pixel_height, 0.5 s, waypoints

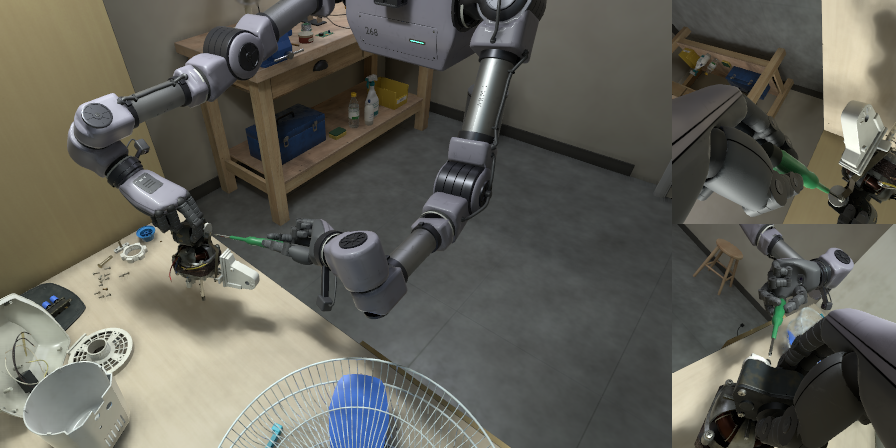R -307 544 632, 17 98 -9, 90 -20 -39, 37, tips 16 16 124, 22 66 126, 5 69 125, -12 43 55, -28 40 51. L -141 550 601, -94 3 33, -28 -62 -73, 5, tips 17 -35 123, 22 -59 126, 5 -51 124, -12 -43 56, -28 -41 50. Base. Camera 797, -3 65 76, 100 4 0

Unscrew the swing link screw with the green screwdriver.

R185230256500500500485t502533491i500486496m499485494r500499501l500500500 L270240254392509527495t503475489i498523490m500504498r500500500l500500500 B500500500
